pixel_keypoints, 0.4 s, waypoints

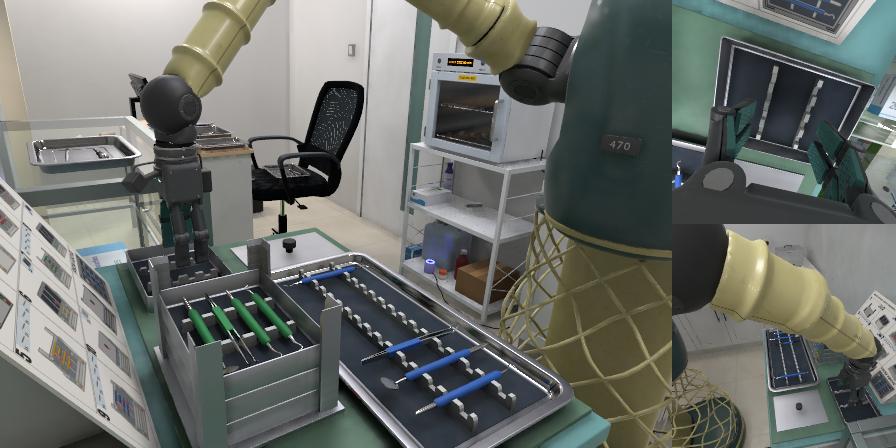R -253 39 765, -3 94 35, -53 -31 79, 78. Camera 375, 3 -94 -35

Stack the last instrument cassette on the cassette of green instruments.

R344459515
